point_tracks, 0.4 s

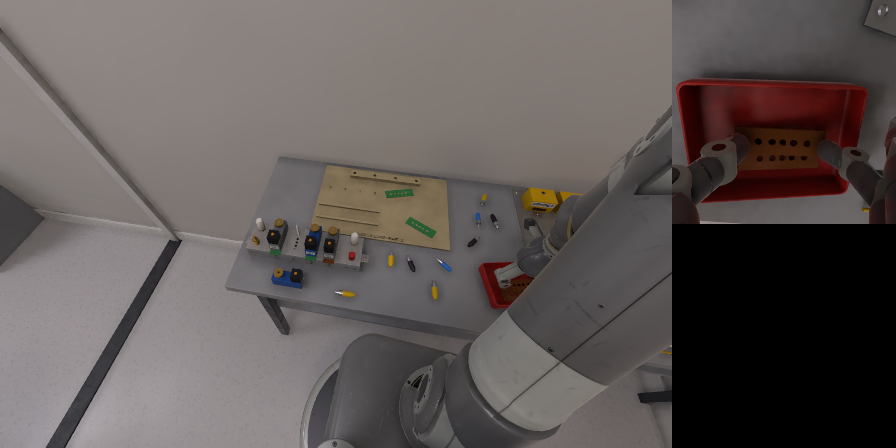R 485 150 738, 12 56 82, 99 -9 -9, 63, tips 0 -45 176, 30 104 173, 0 42 178, -30 97 175. Camera 731, 0 -56 -83
0: (544.0, 259.8, 0.640)
1: (505.0, 281.9, 0.742)
2: (538.7, 279.5, 0.734)
3: (0.000, -0.045, 0.176)
4: (0.030, 0.104, 0.173)
5: (0.000, 0.042, 0.178)
6: (-0.030, 0.097, 0.175)

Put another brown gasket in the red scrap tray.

0: (547.5, 256.5, 0.626)
1: (504.9, 279.6, 0.729)
2: (544.2, 276.8, 0.721)
3: (0.000, -0.051, 0.176)
4: (0.030, 0.124, 0.157)
5: (0.000, 0.048, 0.178)
6: (-0.030, 0.122, 0.158)
